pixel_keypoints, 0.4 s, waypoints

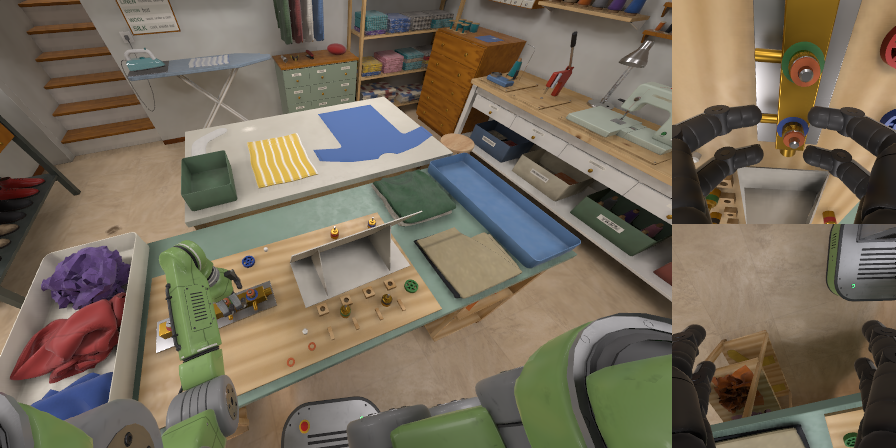R 486 398 540, 0 65 76, -99 8 -7, 126, tips 18 -74 147, 18 74 147, -18 74 147, -18 -74 147. L -308 229 766, 17 57 80, -45 -68 58, 34, tips 18 25 131, 18 -25 131, -18 -25 131, -18 24 131. Base. Camera 828, 0 -65 -76

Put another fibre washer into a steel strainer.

R762759500748761500687774500i500500500m500500500r500500500 L433628457440640454447658465t500500500i500500500m500500500r500500500 B500500500
